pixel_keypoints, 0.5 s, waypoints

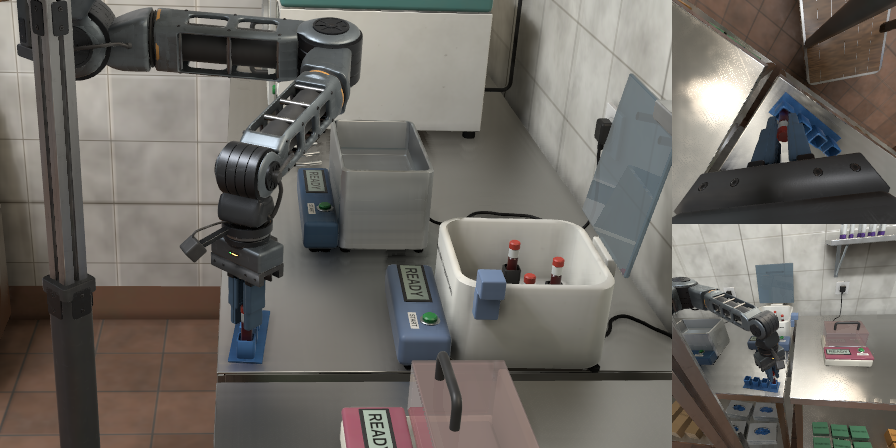R -127 131 1493, -4 90 42, -76 -31 58, 16. Camera 1705, 5 -90 -42

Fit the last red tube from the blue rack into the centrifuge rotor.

R415468485422589486407579485
